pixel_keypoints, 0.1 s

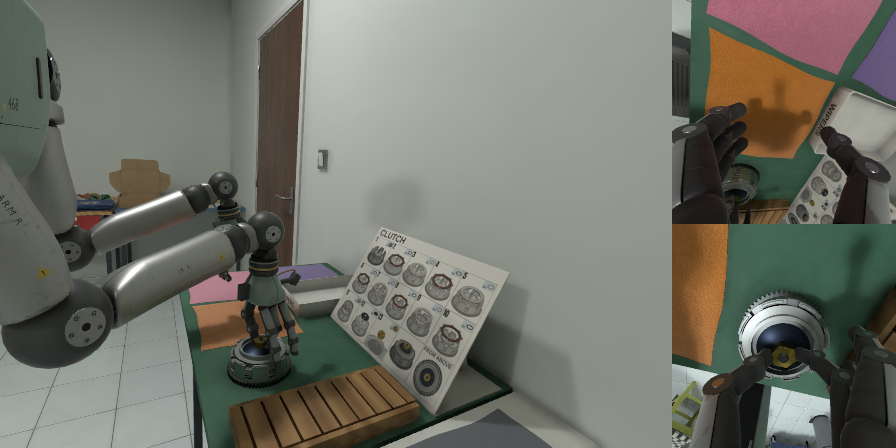R -159 242 724, -7 98 18, 77 17 -61, 21, tips 0 -20 144, 23 78 145, 0 18 146, -23 78 145. L -269 122 966, 12 95 28, 72 -28 64, 86, tips 0 52 145, 23 -50 146, 0 -51 146, -23 -51 147. Base. Camera 458, 7 -98 -19

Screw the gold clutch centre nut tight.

R427588500421665494429672506t500523489i500500500m500466482r500500500 L396503500422552503387574497t500501500i500500500m500500500r500500500 B500500500
